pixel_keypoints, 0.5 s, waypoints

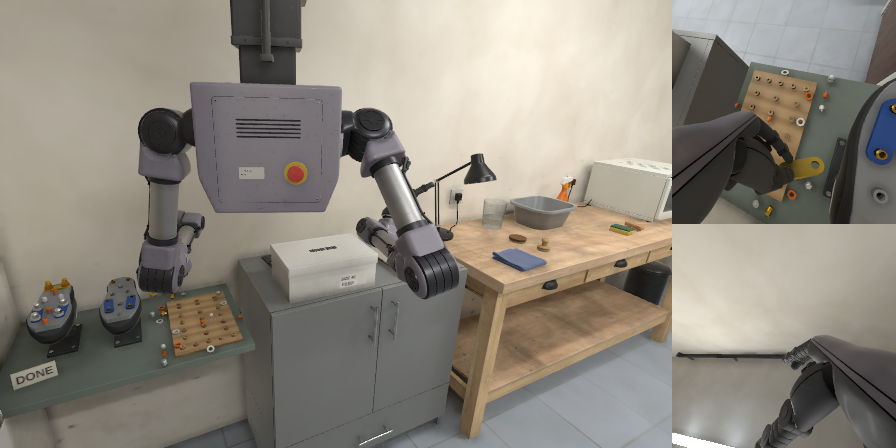R 245 -151 1156, 74 -66 -13, -49 -66 57, 96, tips 15 -12 123, 26 105 124, 5 106 125, -16 106 122, -40 102 103. L -574 196 1291, -66 67 35, -73 -67 -11, 0, tips 14 -40 124, 22 -60 126, 5 -45 63, -12 -43 56, -28 -40 51. Base. Camera 813, 3 -94 -34

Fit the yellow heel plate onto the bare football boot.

R550463500 L343537502319574478327578492t503486495i499514495m500500500r500500500l500500500 B500500500
